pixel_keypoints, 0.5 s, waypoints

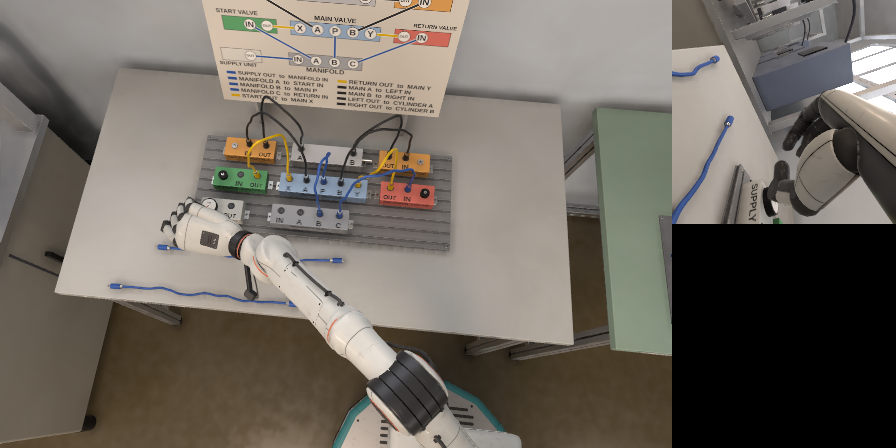R -353 -8 1206, -38 -35 86, -90 -10 -43, 7, tips 24 46 154, 25 88 157, 9 61 105, -14 57 94, -30 55 85. Base. Camera 1230, 0 -32 -95

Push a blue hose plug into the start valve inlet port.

R350525501348506503334503498t500500500i500500500m500500500r500500500l500500500 B500500500
